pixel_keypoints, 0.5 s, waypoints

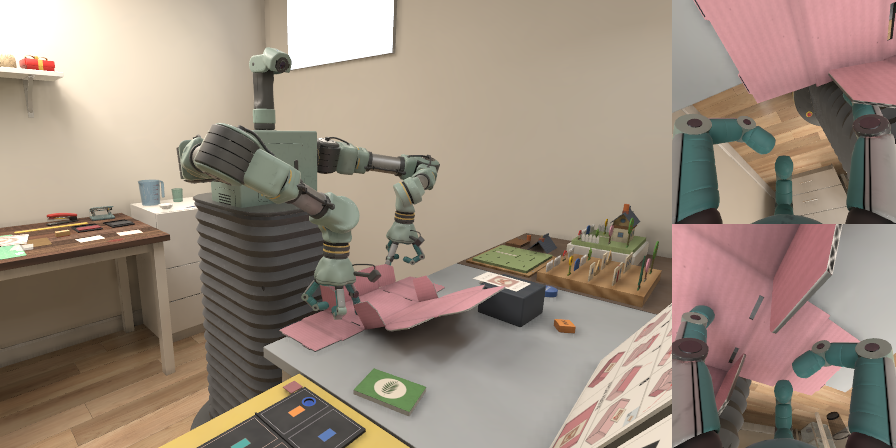R -8 219 908, -5 99 15, -70 7 -71, 68, tips 0 -88 144, 16 9 109, -17 9 108. L 193 137 1234, -7 97 25, -60 16 -78, 62, tips 0 80 148, 17 -9 108, -16 -9 108. Base. Camera 1236, 1 -97 -22

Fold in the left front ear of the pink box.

R500572508506645496484653508t500506503i500500500m500500500 L570522424551584433568572440t500501500i500500500m500500500 B500500500
